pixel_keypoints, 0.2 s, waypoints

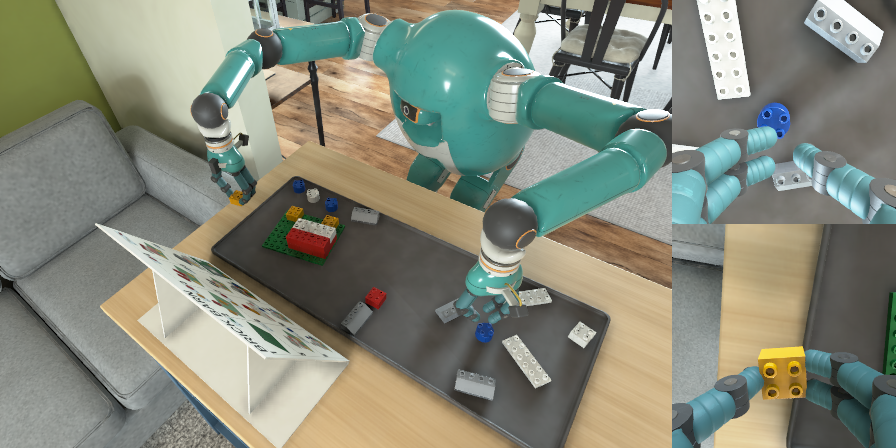R -242 -72 1066, 8 69 72, 89 27 -36, 25, tips 0 -22 145, 12 20 146, -12 21 145. L 265 161 781, 9 69 72, -98 21 -8, 11, tips 0 15 143, 12 -13 145, -12 -13 145. Base. Camera 775, -8 -69 -72

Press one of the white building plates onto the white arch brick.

R388396500396453498406457503t500531486i500473487m500476490 L691604470666667471685657475t500504503i500495502m500496502 B500500500
